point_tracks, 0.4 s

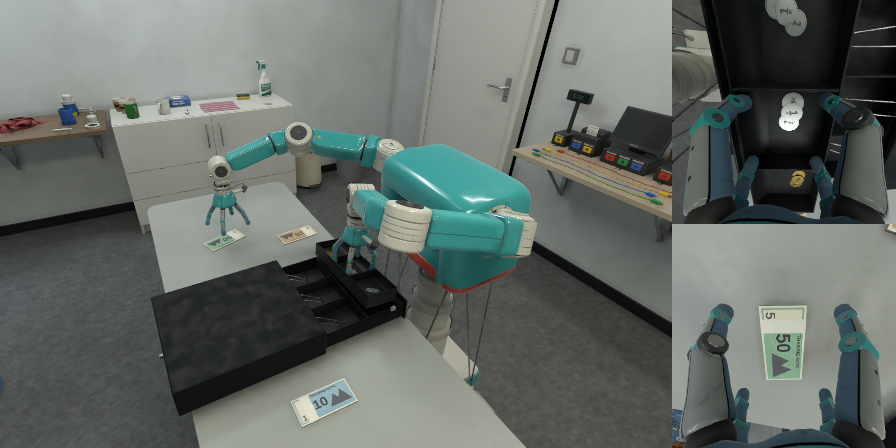R -396 -6 1437, -1 86 51, 3 51 -86, 126, tips 0 -73 123, 73 0 123, 0 73 123, -73 0 123. L 51 114 1159, -7 89 46, -27 42 -87, 97, tips 0 56 124, 53 0 125, 0 -54 125, -55 0 125. Base. Camera 824, 2 -85 -52
0: (222.3, 191.8, 1.376)
1: (230.7, 211.6, 1.500)
2: (222.5, 231.9, 1.375)
3: (0.000, -0.073, 0.123)
4: (0.073, 0.000, 0.123)
5: (0.000, 0.073, 0.123)
6: (-0.073, 0.000, 0.123)
10: (356.4, 225.7, 1.105)
11: (347.7, 272.0, 1.109)
12: (356.7, 251.9, 1.210)
13: (0.000, 0.056, 0.124)
14: (0.053, 0.000, 0.125)
15: (0.000, -0.054, 0.125)
16: (-0.055, 0.000, 0.125)
base: (0.000, 0.000, 0.000)

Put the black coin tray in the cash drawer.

0: (221.6, 191.5, 1.377)
1: (229.8, 211.2, 1.501)
2: (221.5, 231.5, 1.376)
10: (356.5, 225.4, 1.104)
11: (346.6, 274.6, 1.096)
12: (357.9, 249.4, 1.222)
13: (0.000, 0.084, 0.115)
14: (0.074, 0.000, 0.120)
15: (0.000, -0.074, 0.120)
16: (-0.074, 0.000, 0.120)
